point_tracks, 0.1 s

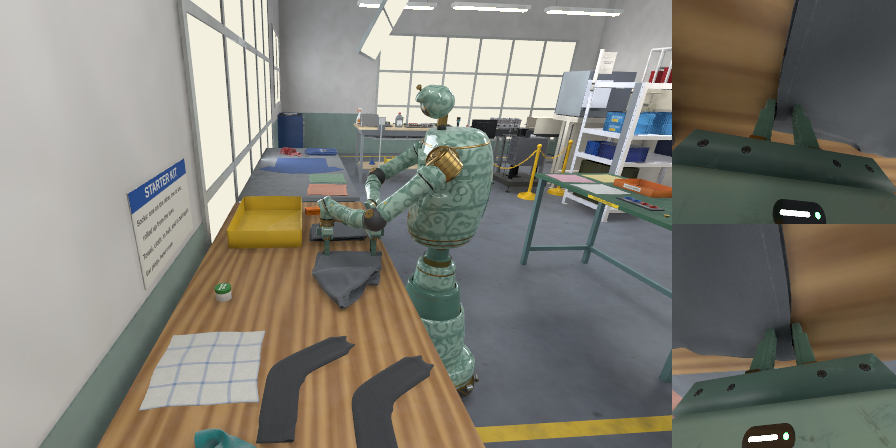R 166 126 1639, -1 97 23, -8 -23 97, 24. L -41 124 1630, -2 97 24, 7 24 -97, 25. Base. Camera 1518, 2 -93 -36
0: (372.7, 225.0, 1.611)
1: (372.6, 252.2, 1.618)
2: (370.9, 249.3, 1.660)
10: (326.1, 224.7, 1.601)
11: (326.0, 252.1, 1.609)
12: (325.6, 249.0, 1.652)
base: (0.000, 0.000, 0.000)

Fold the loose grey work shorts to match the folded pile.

0: (372.9, 225.8, 1.609)
1: (372.7, 252.9, 1.617)
2: (371.2, 250.5, 1.654)
10: (326.1, 225.8, 1.599)
11: (326.1, 253.1, 1.608)
12: (325.7, 250.6, 1.644)
